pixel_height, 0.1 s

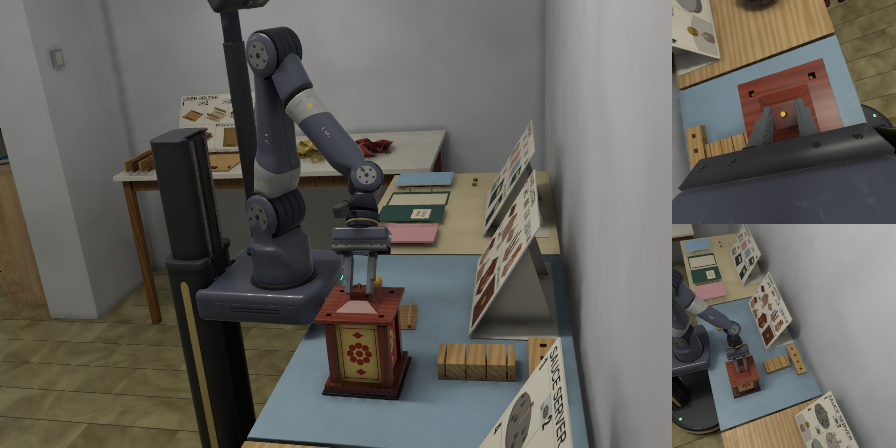R -11 575 1220, -14 81 -58, -97 1 26, 31. Base. Camera 777, -3 34 94, 100 10 0

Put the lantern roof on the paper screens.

R359290197500500500469 B500500500
